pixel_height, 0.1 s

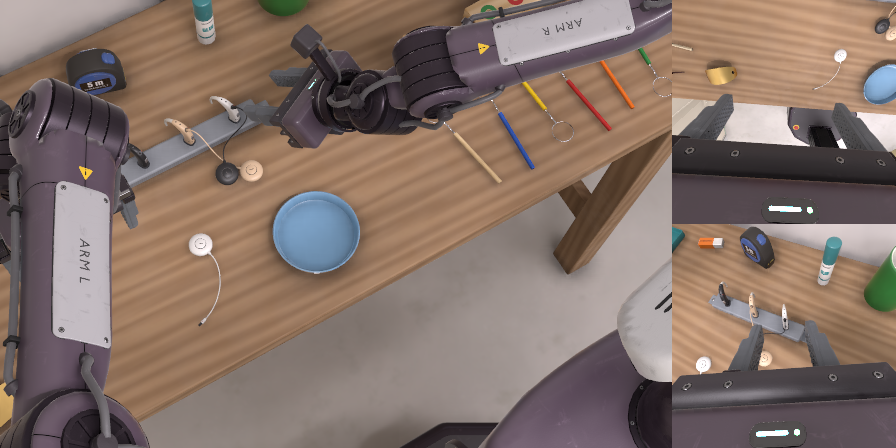R -34 1200 632, -62 68 39, 53 0 85, 46. L -224 1083 397, 0 100 0, 86 0 51, 110. Camera 1336, 4 93 36, 100 -4 0

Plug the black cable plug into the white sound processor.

done
